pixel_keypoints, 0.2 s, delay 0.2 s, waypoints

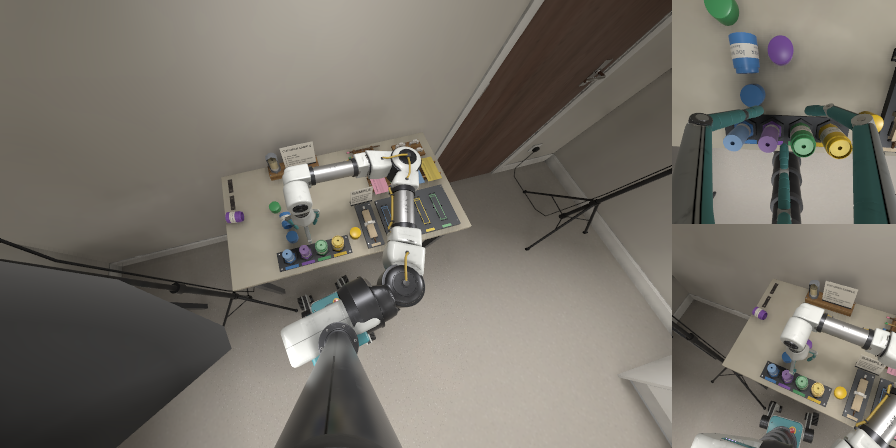R -122 25 943, -3 35 94, 97 22 -5, 72, tips 0 -42 199, 37 22 199, -37 21 199. Camera 1016, 0 -36 -93

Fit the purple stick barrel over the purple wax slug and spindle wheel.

R448484514445487521459514502t500500500i501501500m500500500
